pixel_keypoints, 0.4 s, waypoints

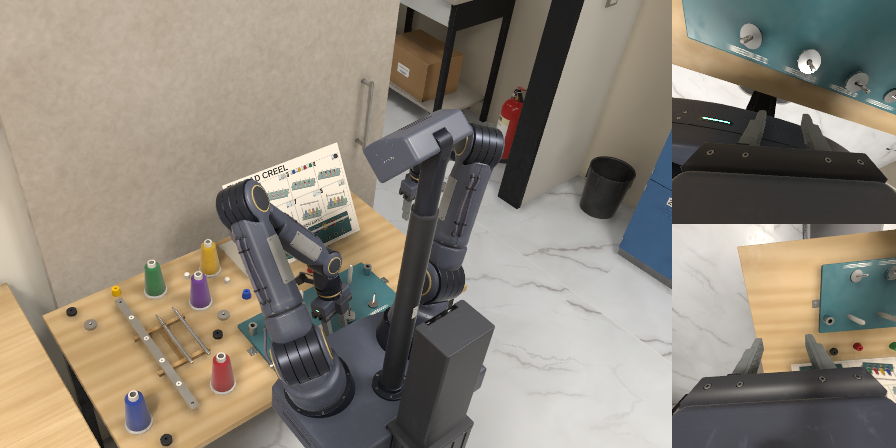R 230 -37 1961, -7 77 64, -78 35 -51, 60. L 1 277 1756, 14 84 52, 59 -49 64, 50. Base. Camera 1436, 7 -76 -64

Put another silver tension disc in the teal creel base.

R581430498586473498566487498 L491603499506646499489669499 B501589500
